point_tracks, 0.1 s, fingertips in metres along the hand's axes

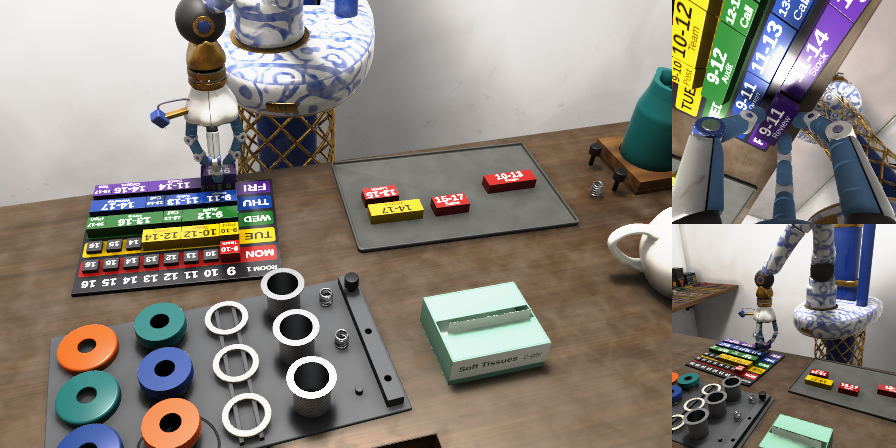R -203 -103 1094, -1 80 60, -14 -59 79, 30, tips 0 -32 147, 16 10 147, -15 10 146. Base. Camera 706, 1 -75 -66
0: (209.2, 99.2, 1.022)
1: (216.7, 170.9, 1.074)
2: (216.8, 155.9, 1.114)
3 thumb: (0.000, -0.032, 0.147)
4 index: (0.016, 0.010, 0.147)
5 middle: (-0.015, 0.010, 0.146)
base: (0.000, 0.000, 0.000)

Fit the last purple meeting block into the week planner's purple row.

0: (209.6, 100.0, 1.023)
1: (216.8, 169.3, 1.081)
2: (216.9, 158.8, 1.109)
3 thumb: (0.000, -0.027, 0.145)
4 index: (0.014, 0.007, 0.146)
5 middle: (-0.013, 0.007, 0.145)
